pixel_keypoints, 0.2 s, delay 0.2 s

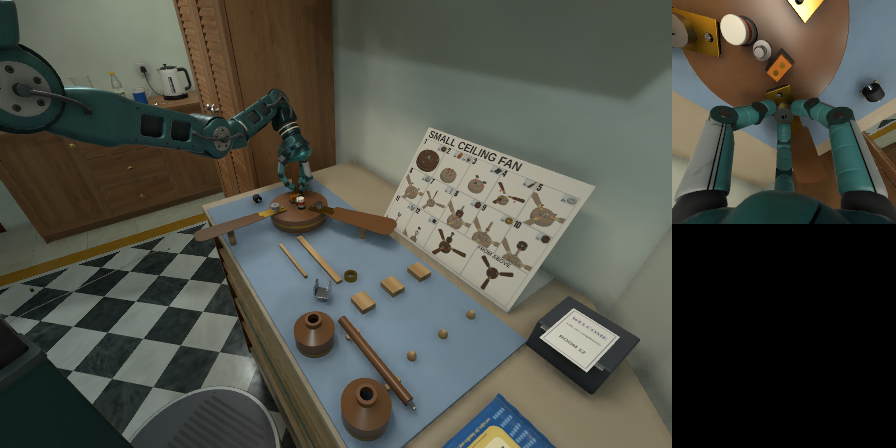R -118 -124 995, 2 81 58, -72 -39 58, 22, tips 0 -20 152, 16 9 152, -17 10 152. Base. Camera 566, -2 -81 -58

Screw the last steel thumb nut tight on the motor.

R458385501470439514453441486t500497499i501501499m498501500 B500500500
